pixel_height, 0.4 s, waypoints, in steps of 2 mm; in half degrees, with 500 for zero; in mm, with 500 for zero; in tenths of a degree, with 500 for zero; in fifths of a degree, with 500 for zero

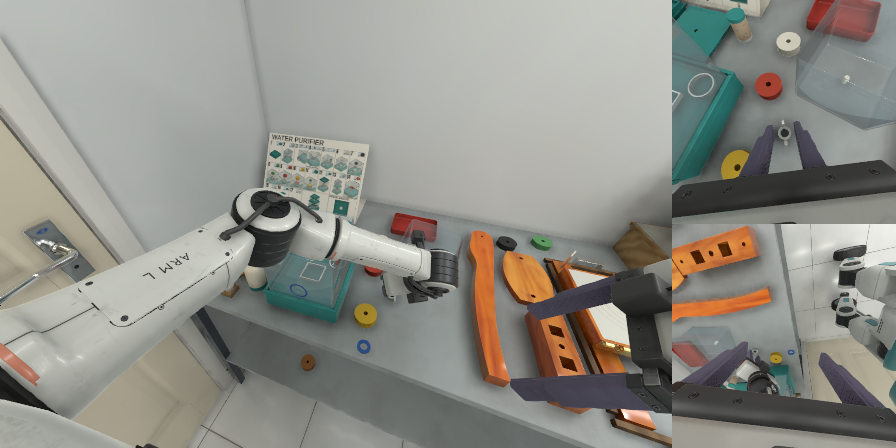R 278 343 162, -33 90 27, -63 0 -77, 128. L 157 546 409, -8 86 50, 99 0 16, 36. Base. Head 20 38. Camera 585, 0 62 79, 100 0 0

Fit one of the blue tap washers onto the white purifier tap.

R533344121 L378257076500529500500 B500500500
